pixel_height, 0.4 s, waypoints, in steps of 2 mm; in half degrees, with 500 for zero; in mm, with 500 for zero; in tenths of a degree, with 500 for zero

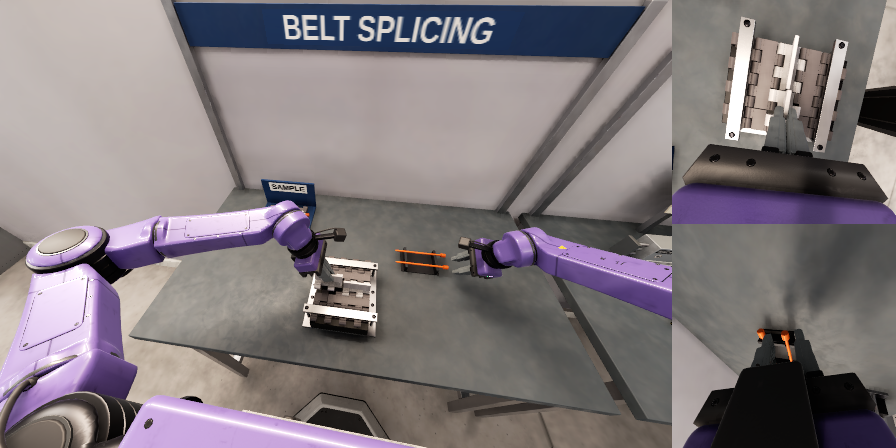R 369 582 369, -21 91 36, -13 34 -93, 30. L -22 533 307, 38 92 -5, -13 0 -99, 5. Base. Camera 1495, 0 73 68, 100 0 0

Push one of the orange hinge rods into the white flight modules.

R452266447 L328277475500501500495 B500500500
